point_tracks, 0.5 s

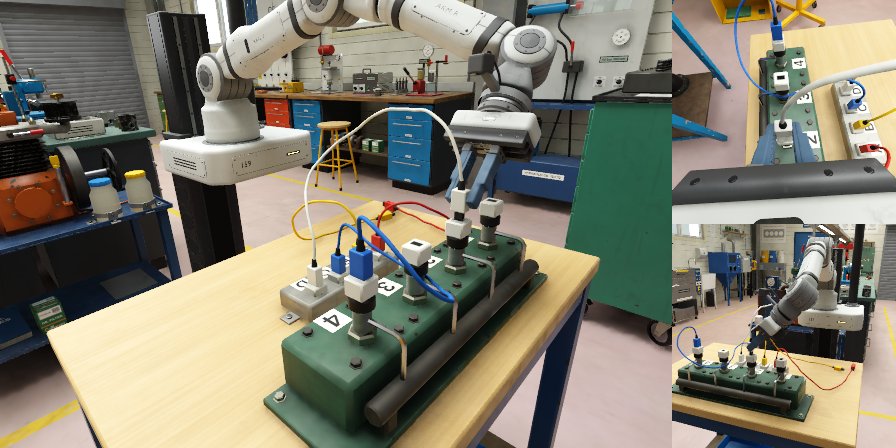R 171 -37 526, -44 88 -15, -70 -23 67, 20. Base. Camera 357, -5 -93 -38
0: (496.6, 119.6, 0.544)
1: (476.7, 197.9, 0.513)
2: (449.4, 192.4, 0.540)
base: (0.000, 0.000, 0.000)

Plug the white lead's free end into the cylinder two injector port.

0: (495.6, 127.3, 0.549)
1: (469.0, 204.0, 0.524)
2: (455.3, 201.0, 0.537)
